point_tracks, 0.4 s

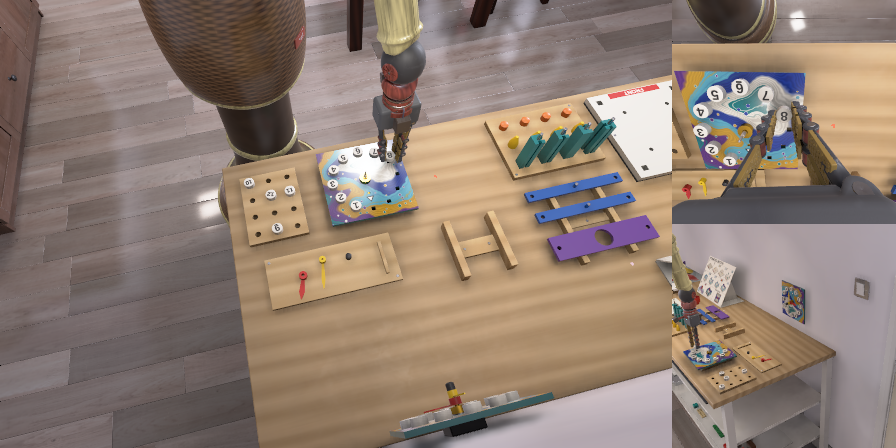R 133 -175 1001, 3 45 89, 96 -25 9, 24. Base. Camera 884, -3 -45 -89
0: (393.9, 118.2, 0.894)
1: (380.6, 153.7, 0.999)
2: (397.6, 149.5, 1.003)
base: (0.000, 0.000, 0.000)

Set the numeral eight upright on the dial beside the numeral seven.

0: (393.9, 119.3, 0.896)
1: (382.1, 154.2, 1.002)
2: (395.9, 150.7, 1.005)
